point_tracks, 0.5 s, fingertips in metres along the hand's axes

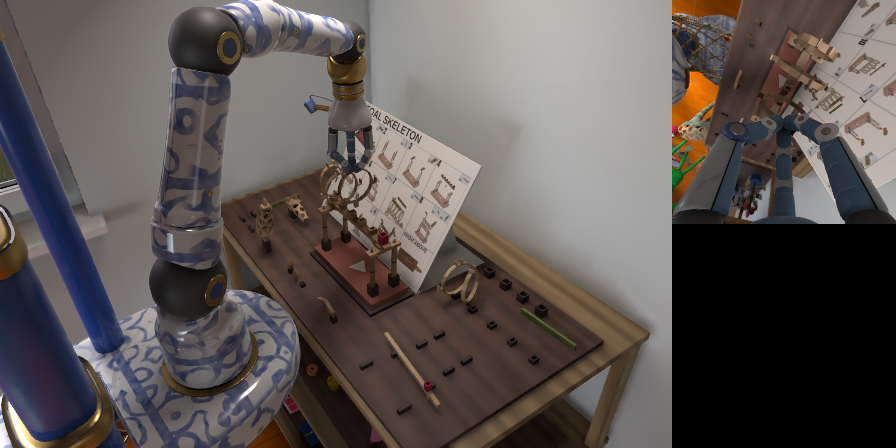R 33 -122 1104, 6 82 56, 87 -32 38, 2, tips 0 -9 146, 7 4 147, -9 5 146. Base. Camera 833, -6 -82 -57
0: (348.2, 108.9, 1.036)
1: (346.5, 165.4, 1.100)
2: (355.5, 162.4, 1.108)
3 thumb: (0.000, -0.009, 0.146)
4 index: (0.007, 0.004, 0.147)
5 middle: (-0.009, 0.005, 0.146)
base: (0.000, 0.000, 0.000)

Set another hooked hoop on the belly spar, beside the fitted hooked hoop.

0: (343.6, 111.4, 1.047)
1: (342.4, 166.9, 1.112)
2: (350.6, 164.1, 1.119)
3 thumb: (0.000, -0.004, 0.144)
4 index: (-0.001, -0.001, 0.142)
5 middle: (-0.001, 0.001, 0.142)
